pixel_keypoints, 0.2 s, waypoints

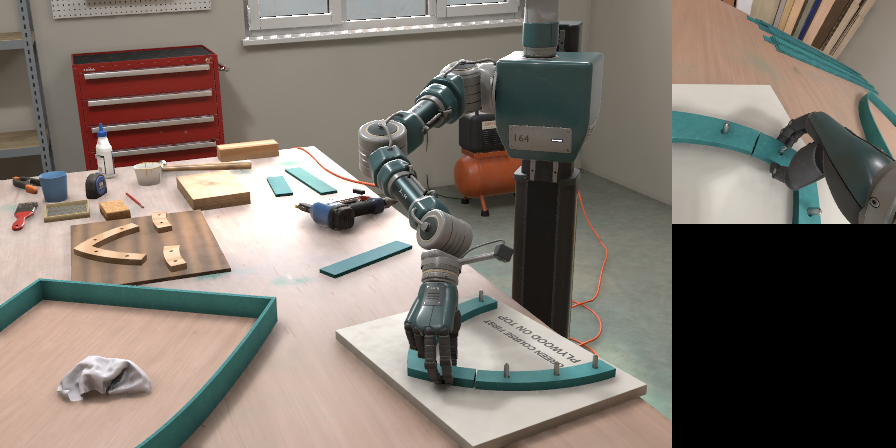R 176 233 1309, 12 97 22, -40 25 -88, 30, tips 17 25 124, 25 71 126, 6 70 125, -10 43 56, -22 41 51. Base. Camera 684, -4 -95 -32

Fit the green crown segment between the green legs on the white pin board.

R591607510600706504593719515t500522494i497483496m499486495r500500500l501500500 B500500499
